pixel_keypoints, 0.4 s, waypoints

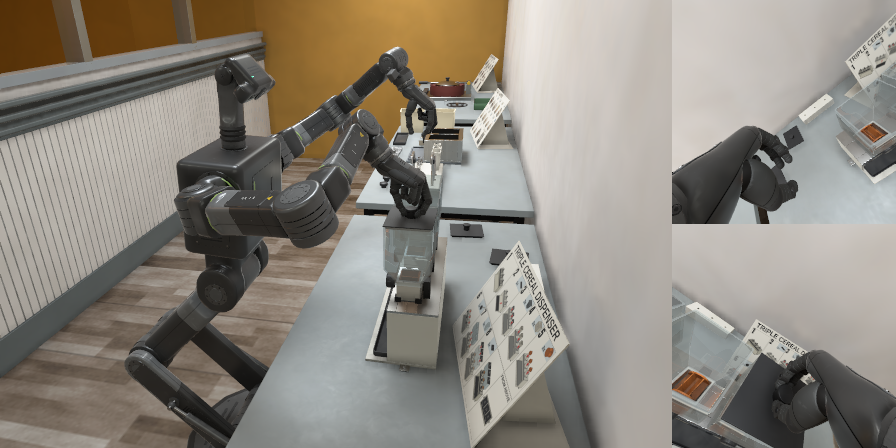R 172 -30 1186, 9 92 38, 95 3 -30, 14, tips 15 33 123, 24 61 125, 7 63 125, -10 43 56, -22 41 51. L 253 -285 1577, -8 91 41, -96 -18 22, 23, tips 15 -27 124, 24 -66 125, 6 -66 125, -10 -40 66, -22 -39 60. Base. Camera 831, -4 -92 -40

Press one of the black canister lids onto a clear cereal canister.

R572407502568482499577482503t501511497i499494498m500492497r500500500l501499501 L587302500575359500589362500t500500500i500500500m500500500l500500500 B500500500
